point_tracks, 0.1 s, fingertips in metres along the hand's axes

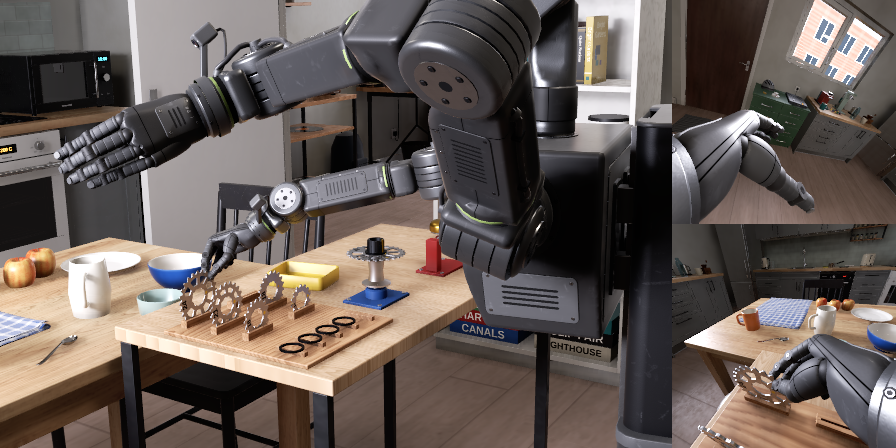R -236 93 1721, -37 86 -36, -82 -12 55, 0, tips 13 34 104, 23 42 105, 5 43 105, -8 34 49, -18 33 44. L -255 -78 978, -82 38 43, 37 -22 90, 81, tips 13 10 103, 18 -89 104, 3 -89 105, -11 -90 102, -24 -88 86. Base. Camera 567, -3 -97 -23
0: (235.0, 217.7, 1.765)
1: (212.7, 273.4, 1.716)
2: (204.7, 271.8, 1.727)
3 thumb: (0.013, 0.034, 0.104)
4 index: (0.023, 0.042, 0.105)
5 middle: (0.005, 0.043, 0.105)
6 ring: (-0.008, 0.034, 0.049)
7 little: (-0.018, 0.033, 0.044)
10: (178.9, 100.1, 0.926)
11: (122.2, 142.4, 1.023)
12: (64.3, 156.6, 0.932)
13 thumb: (0.013, 0.010, 0.103)
14 index: (0.018, -0.089, 0.104)
15 middle: (0.003, -0.089, 0.105)
16 ring: (-0.011, -0.090, 0.102)
17 little: (-0.024, -0.088, 0.086)
base: (0.000, 0.000, 0.000)

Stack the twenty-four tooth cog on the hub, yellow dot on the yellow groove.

0: (235.0, 208.0, 1.761)
1: (212.7, 263.5, 1.712)
2: (204.6, 262.0, 1.723)
3 thumb: (0.017, 0.063, 0.087)
4 index: (0.016, 0.029, 0.098)
5 middle: (0.004, 0.029, 0.096)
6 ring: (-0.008, 0.035, 0.047)
7 little: (-0.018, 0.034, 0.044)
10: (179.3, 100.1, 0.926)
11: (122.4, 142.3, 1.023)
12: (64.5, 156.5, 0.932)
